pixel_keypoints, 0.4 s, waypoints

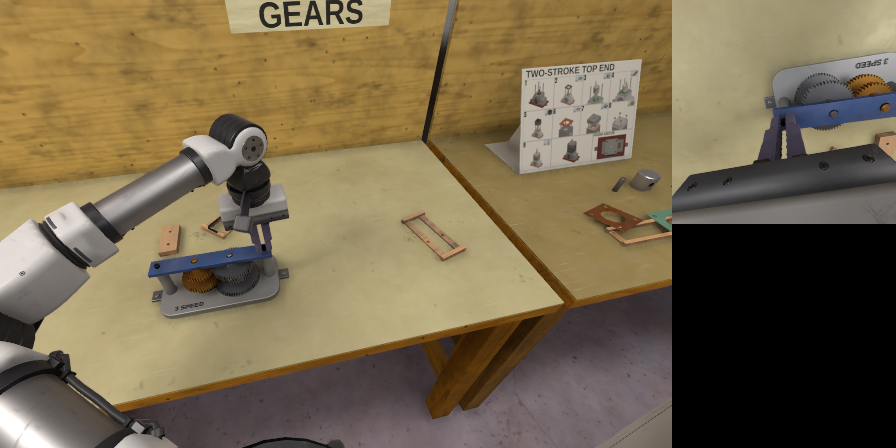R -143 40 617, 0 73 68, -95 21 -22, 8. Base. Camera 555, 0 -73 -68

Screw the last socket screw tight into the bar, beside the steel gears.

R415457500436534484418524516 B500500500
